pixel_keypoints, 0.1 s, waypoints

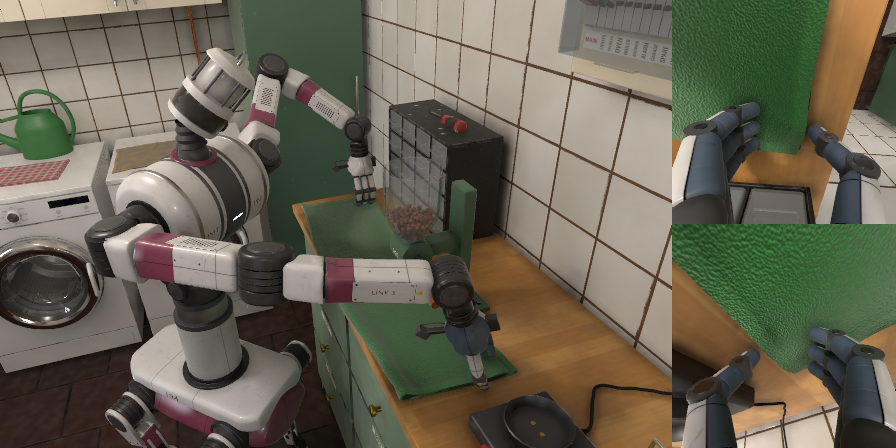R 283 278 975, 38 77 52, 12 -60 79, 55, tips 0 -37 145, 23 36 147, 0 35 147, -23 36 147. L 84 -92 1662, 7 89 46, -27 -42 86, 55, tips 0 37 145, 23 -36 147, 0 -36 147, -23 -35 147. Camera 1640, -6 -87 -49

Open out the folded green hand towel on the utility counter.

R628650500645736498641686502t500500500i500500500m500500500r500500500 L522408500520451503528466498t500500500i500499500m500500500r500499500
